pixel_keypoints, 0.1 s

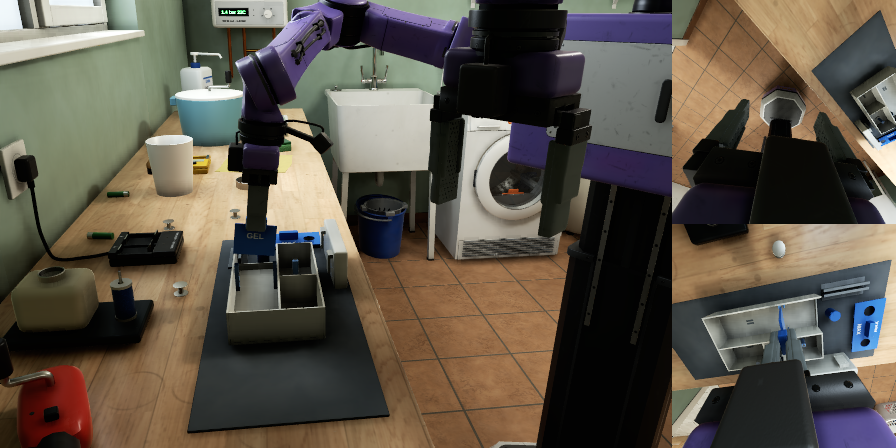R -121 -5 821, -12 93 35, -13 -37 92, 11. L 134 -18 457, 0 93 37, -68 -27 68, 94. Camera 1279, 0 -93 -37

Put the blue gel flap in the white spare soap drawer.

R425381501420500507420493495 L674245500
